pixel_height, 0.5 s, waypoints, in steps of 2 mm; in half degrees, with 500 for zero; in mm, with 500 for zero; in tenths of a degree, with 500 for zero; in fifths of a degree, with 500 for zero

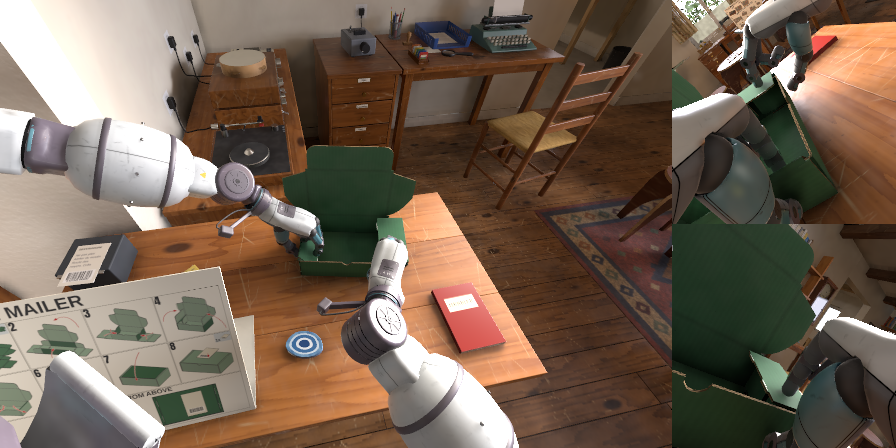R 123 593 406, 21 82 53, 32 -57 76, 28, tips 21 25 153, 22 92 155, 9 54 93. L -78 616 457, 14 99 1, -99 14 3, 15, tips 21 -35 153, 23 -84 155, 9 -57 84. Base. Head 29 48. Camera 1440, 0 75 67, 100 0 0

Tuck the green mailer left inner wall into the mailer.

R386263418496501501485t500500500i502483497m500500500 L303251412497499514485t503472491i505527491m500500499 B500500500 E499499
